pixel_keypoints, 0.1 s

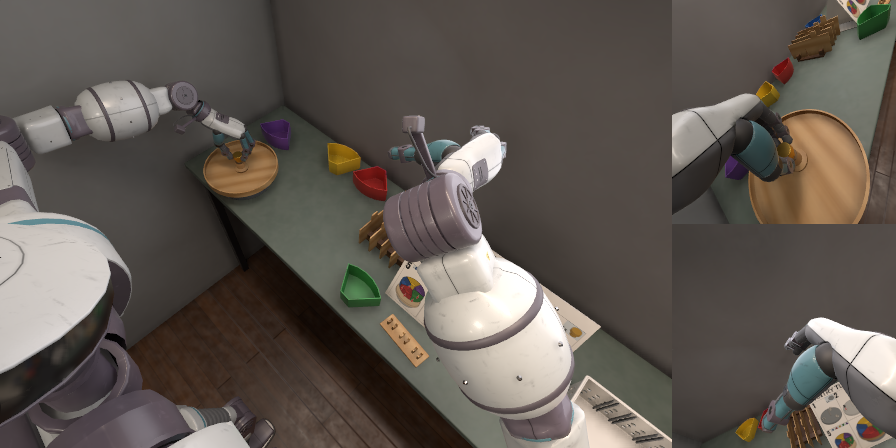R 169 -129 624, -20 -36 91, 97 -22 13, 119, tips 21 -14 152, 30 130 154, 6 130 154. L -328 -232 1262, 1 56 83, -100 7 -3, 24, tips 22 -34 153, 34 -77 155, 9 -79 155. Base. Camera 1024, -1 -57 -82

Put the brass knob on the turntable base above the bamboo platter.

R640403499561393499640369499t500500500i500500500m500500500 L392354501398394503406397499t501489497i498508498m500503499 B500500500
